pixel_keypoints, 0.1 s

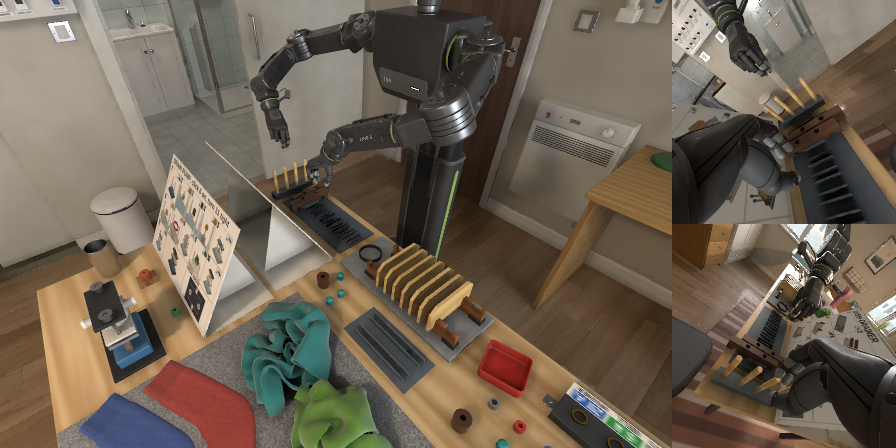R -183 -282 1212, 3 76 65, 43 58 -70, 17, tips 13 25 104, 20 54 105, 5 54 106, -8 33 56, -18 33 50. L -44 -132 1082, 2 77 64, 77 40 -50, 24, tips 13 -21 104, 20 -58 106, 5 -57 105, -8 -34 55, -18 -32 50. Base. Camera 734, -2 -76 -65

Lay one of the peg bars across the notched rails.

R442328499445374502450383496t500500500i500500500m500500500r500500500l501499500 L483384499491440497479432501t500500500m500500500l500500500 B500488500
